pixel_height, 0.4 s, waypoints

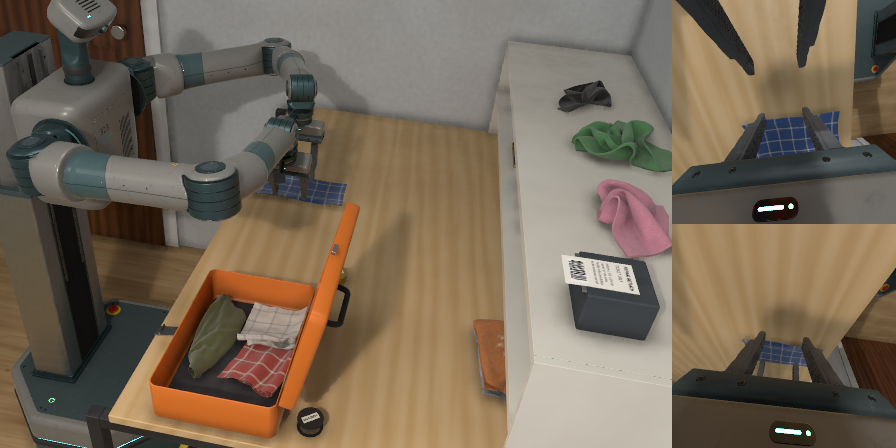R -63 951 1505, 8 89 44, -98 0 18, 68. L -46 953 1598, 0 100 -2, -98 0 18, 68. Base. Camera 1068, 4 57 82, 100 -6 0

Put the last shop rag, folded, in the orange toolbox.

R297179068501500499500 L304163067501500500500 B500500500
